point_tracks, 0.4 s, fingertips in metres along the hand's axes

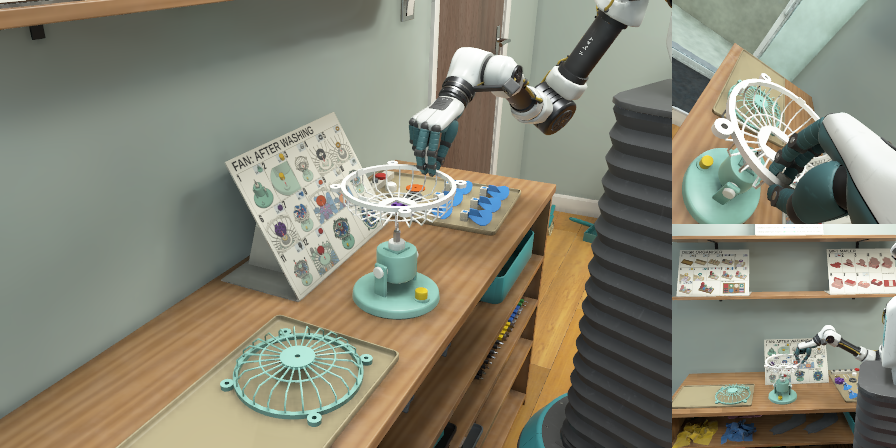R 184 -107 1181, -14 96 25, -65 10 -75, 6, tips 15 37 124, 23 58 125, 6 57 126, -10 43 56, -22 41 51. Base. Camera 627, -2 -91 -41
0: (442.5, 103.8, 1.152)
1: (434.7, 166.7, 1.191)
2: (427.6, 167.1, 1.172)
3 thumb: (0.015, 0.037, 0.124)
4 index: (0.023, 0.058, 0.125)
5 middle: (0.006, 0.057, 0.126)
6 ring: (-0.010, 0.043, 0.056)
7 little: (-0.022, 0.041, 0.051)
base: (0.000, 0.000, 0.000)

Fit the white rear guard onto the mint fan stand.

0: (442.4, 112.1, 1.155)
1: (433.5, 174.9, 1.190)
2: (428.0, 175.1, 1.174)
3 thumb: (0.015, 0.056, 0.117)
4 index: (0.022, 0.047, 0.122)
5 middle: (0.005, 0.044, 0.119)
6 ring: (-0.011, 0.043, 0.056)
7 little: (-0.021, 0.041, 0.051)
